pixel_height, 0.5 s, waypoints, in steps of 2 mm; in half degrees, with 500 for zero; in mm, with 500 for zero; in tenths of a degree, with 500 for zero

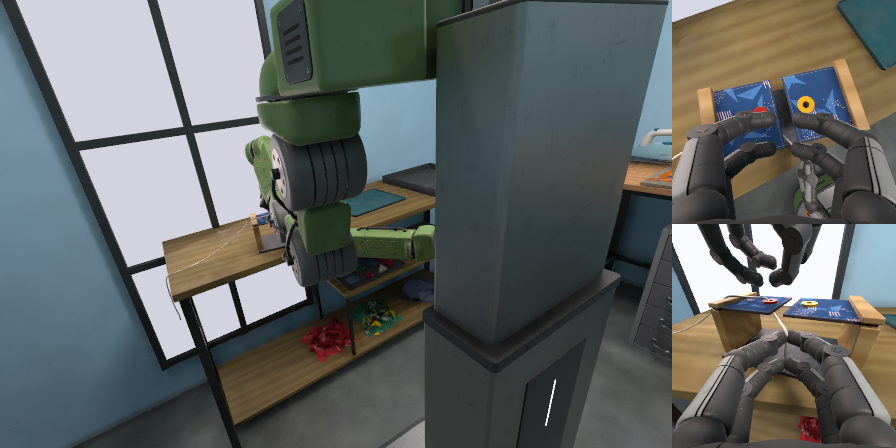R -180 419 998, -62 12 77, 78 0 63, 0, tips 19 -2 147, 18 8 148, -18 5 147, -18 -5 147. L -233 344 1050, -2 84 54, 100 -2 6, 15, tips 18 15 130, 18 -16 130, -18 -16 130, -18 15 130. Base. Camera 1290, -4 38 92, 99 11 0

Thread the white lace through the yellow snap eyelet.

R306226446507500506500t500516491i500476488m500479488r500521488 L286207472496458500501t500500500i500500500m500500500r500500500 B500500500
